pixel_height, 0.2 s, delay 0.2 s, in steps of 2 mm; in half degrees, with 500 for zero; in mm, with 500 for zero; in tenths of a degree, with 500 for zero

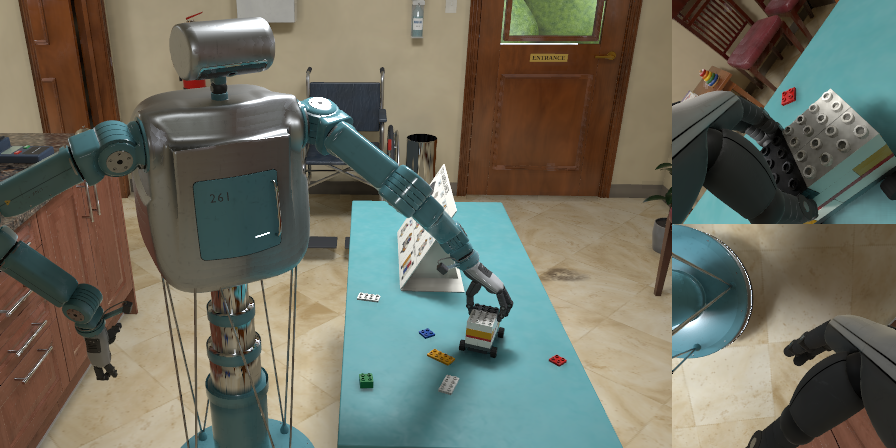R -552 942 1375, 3 55 83, -9 83 -55, 96, tips 15 -12 123, 21 106 124, 4 106 125. L 384 904 1480, 1 100 0, -92 1 39, 57, tips 14 -11 124, 21 -82 125, 4 -83 124. Base. Camera 1707, 0 40 92, 100 0 0

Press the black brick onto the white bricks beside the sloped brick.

R114349383500500500500t500500500i500500500m500500500 L484313401500500501487t501495500i500503500m500501500 B500500500
